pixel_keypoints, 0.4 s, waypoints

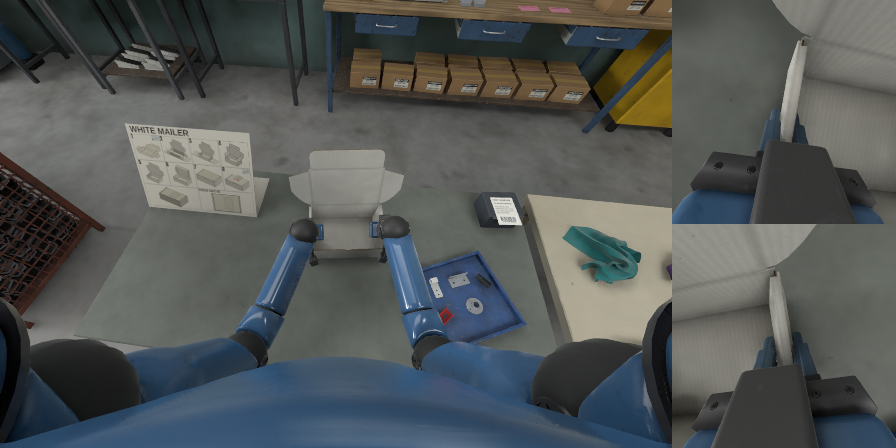R 151 19 943, -2 2 100, 100 -2 2, 26. L -87 31 942, -1 4 100, 100 -3 1, 13. Base. Head 0 58. Camera 841, 0 -53 -85

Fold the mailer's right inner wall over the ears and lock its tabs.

R550509512538509511547508510 L471514507478512506472513506 B500500500
